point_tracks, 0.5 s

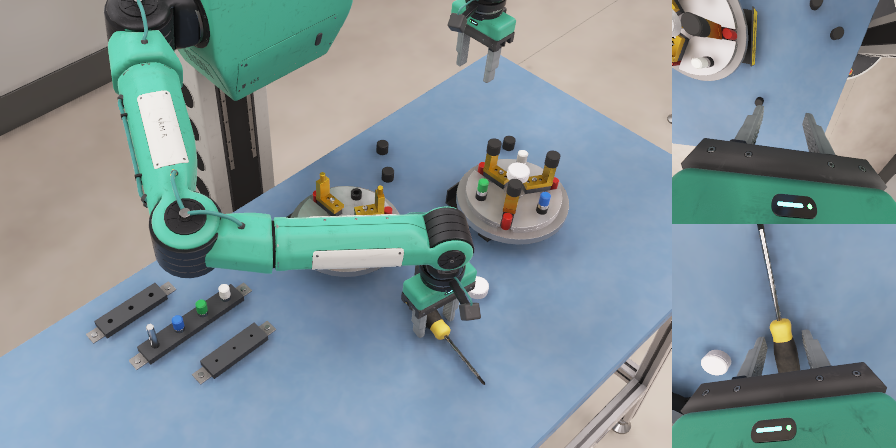R 161 159 1329, 1 66 75, -85 40 -35, 50. L 256 -289 1483, 1 67 75, -66 -56 50, 56. Base. Camera 1116, 0 -66 -75
0: (439.7, 274.9, 1.239)
1: (450.0, 310.5, 1.341)
2: (415.7, 329.4, 1.317)
10: (483.1, 9.2, 1.394)
11: (459.4, 56.3, 1.503)
12: (490.2, 75.2, 1.464)
base: (0.000, 0.000, 0.000)

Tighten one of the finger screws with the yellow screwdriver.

0: (440.2, 272.3, 1.234)
1: (438.4, 314.8, 1.328)
2: (428.4, 320.3, 1.321)
10: (484.2, 7.8, 1.388)
11: (459.7, 55.5, 1.496)
12: (490.7, 74.5, 1.458)
